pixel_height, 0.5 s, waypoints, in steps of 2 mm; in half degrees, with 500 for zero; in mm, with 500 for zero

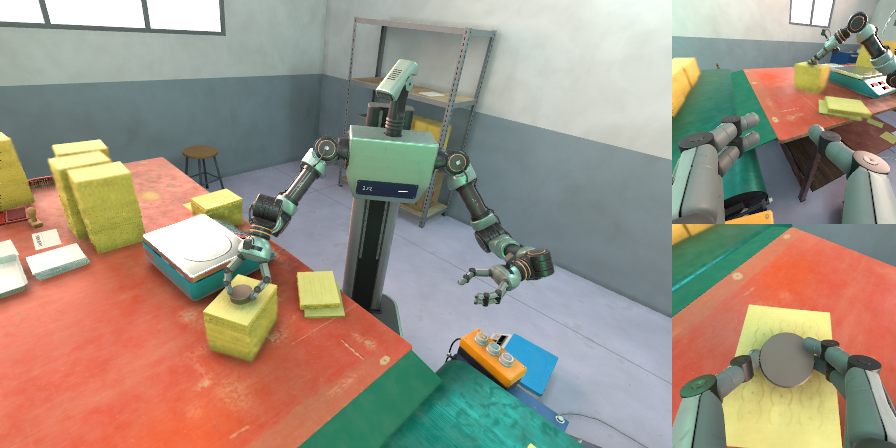R -192 648 734, -18 72 -67, -98 -8 18, 46, tips 0 -31 144, 12 28 146, -12 36 147. L 438 634 788, -91 24 -33, -34 0 94, 54, tips 0 36 146, 12 -35 146, -12 -35 147. Camera 1591, 4 50 87, 100 -9 0

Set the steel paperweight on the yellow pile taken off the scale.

R242291470500500500485t500531488i500475491m500472492 L471288479500500500499t500500500i500500500m500500500
